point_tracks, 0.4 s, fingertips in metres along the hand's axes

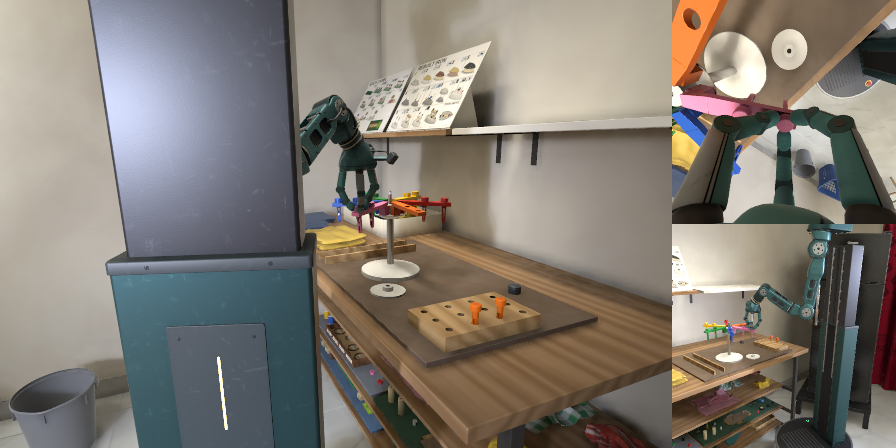R 59 -46 978, 6 96 26, -84 19 -51, 18, tips 0 -15 151, 15 9 150, -17 10 151. Base. Camera 401, -3 -98 -21
0: (356.2, 157.3, 0.946)
1: (364.4, 203.7, 0.988)
2: (352.3, 206.3, 0.968)
3 thumb: (0.000, -0.015, 0.151)
4 index: (0.015, 0.009, 0.150)
5 middle: (-0.017, 0.010, 0.151)
base: (0.000, 0.000, 0.000)

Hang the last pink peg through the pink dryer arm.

0: (355.7, 157.4, 0.946)
1: (365.0, 203.7, 0.988)
2: (350.9, 206.6, 0.966)
3 thumb: (0.000, -0.020, 0.151)
4 index: (0.017, 0.010, 0.149)
5 middle: (-0.018, 0.010, 0.151)
